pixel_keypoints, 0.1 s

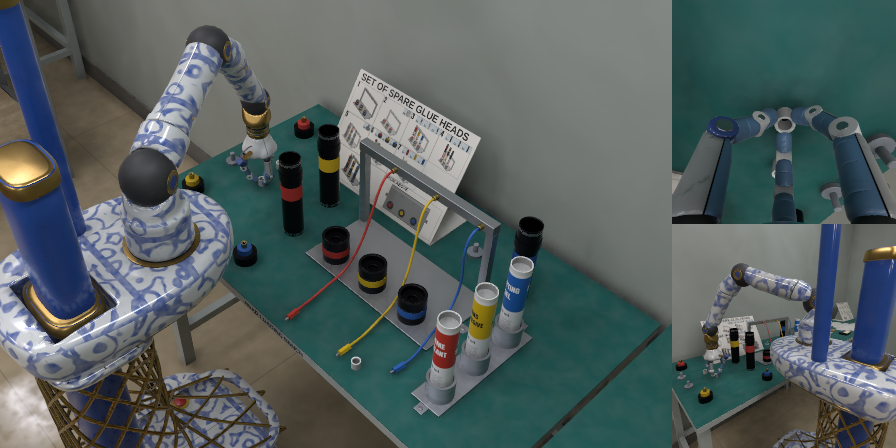R -202 -127 2183, 1 74 67, -54 -56 62, 18, tips 0 -16 147, 15 9 147, -15 9 147. Base. Camera 2132, 0 -73 -68

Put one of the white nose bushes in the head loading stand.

R422374496427430498423424493t500511494i486492491m513492492
